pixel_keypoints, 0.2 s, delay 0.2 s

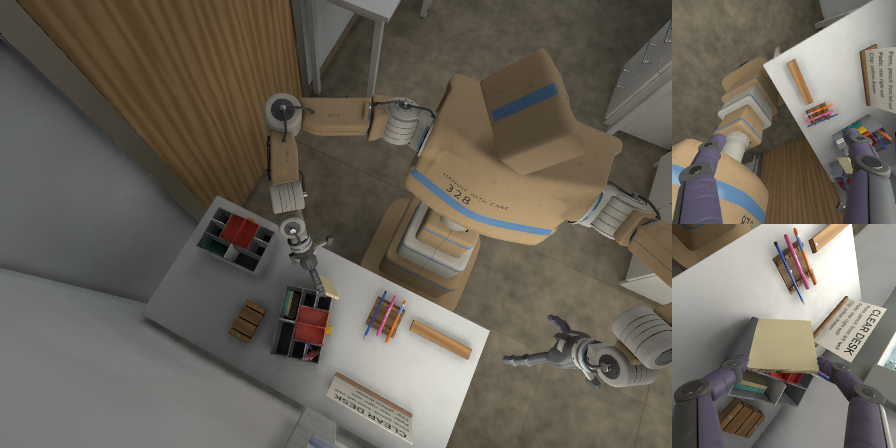R -53 166 1125, 26 74 62, 33 54 -77, 69, tips 0 -44 146, 0 42 146. L 445 262 895, -20 10 98, -79 57 -22, 126, tips 0 75 146, 0 -74 147. Base. Camera 1316, 0 -30 -95

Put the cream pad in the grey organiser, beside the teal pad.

R433514495436549489449570506t500525496i500464491 L734687500 B500500500
